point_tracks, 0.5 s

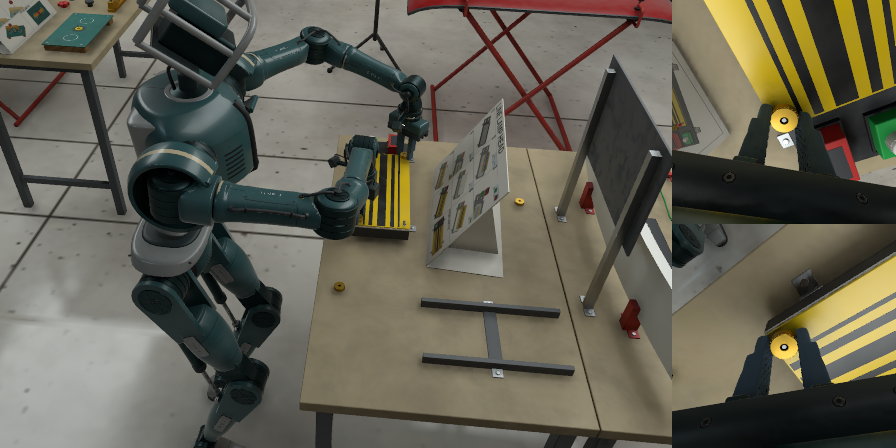R 55 -20 1586, -5 75 66, 42 -58 69, 25. L 202 -207 1806, -3 76 65, -74 -45 50, 25. Base. Camera 1092, 3 -75 -66
0: (359.9, 177.9, 1.507)
1: (352.9, 220.3, 1.571)
2: (359.9, 210.2, 1.602)
10: (408.2, 116.4, 1.729)
11: (397.9, 149.2, 1.818)
12: (410.0, 155.2, 1.795)
base: (0.000, 0.000, 0.000)

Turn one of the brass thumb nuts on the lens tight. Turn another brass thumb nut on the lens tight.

0: (360.6, 178.1, 1.507)
1: (349.3, 214.8, 1.586)
2: (365.4, 215.9, 1.586)
10: (408.5, 116.7, 1.728)
11: (406.1, 148.9, 1.820)
12: (402.4, 156.2, 1.790)
